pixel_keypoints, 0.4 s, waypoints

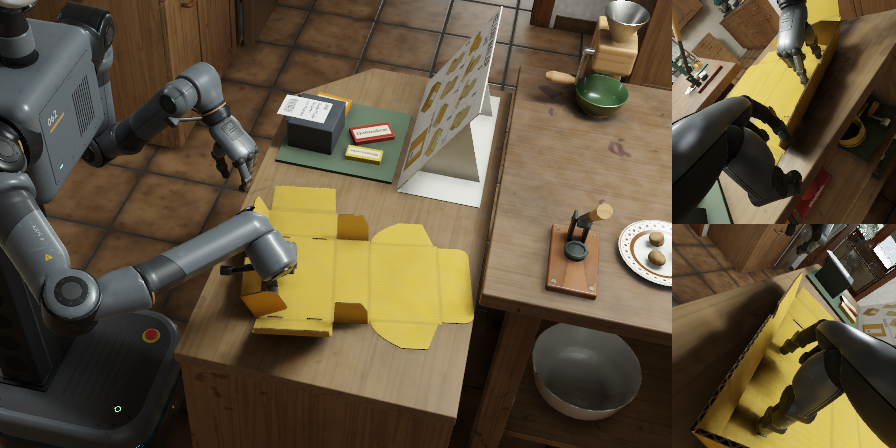R -119 117 1780, 4 69 72, 4 -72 69, 58, tips 16 -4 124, 28 97 126, 6 45 65, -13 42 58. L -216 -96 1884, -3 70 71, -79 -45 42, 24, tips 17 -19 120, 26 -74 121, 6 -45 64, -14 -43 57. Base. Camera 2179, 4 -70 -72

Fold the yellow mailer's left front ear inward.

R435531506439609507442575502t501504501i500496501m500500499r500501498 L399383513393438514410453512t500500500i500500500m500500500r500500500
